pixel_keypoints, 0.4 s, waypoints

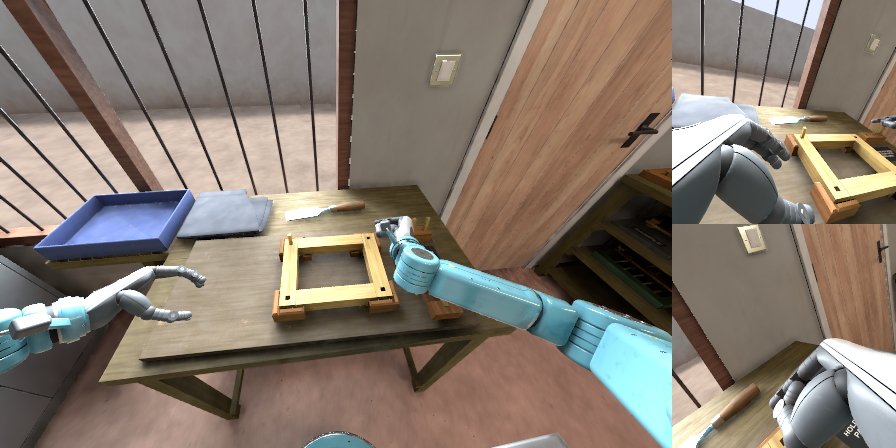R 116 -1 620, -56 -13 82, 77 -44 46, 0, tips 21 44 80, 17 48 125, 6 44 74. L -279 140 430, 81 37 45, 10 68 -73, 56, tips 15 -11 124, 21 -82 126, 4 -82 126. Base. Head -9 43. Camera 576, 0 -73 -68

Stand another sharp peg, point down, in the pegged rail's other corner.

R608517465576500502583498492t500500501i500500500m500500500 L276584500t500500500i500500500m500499500 B500500500
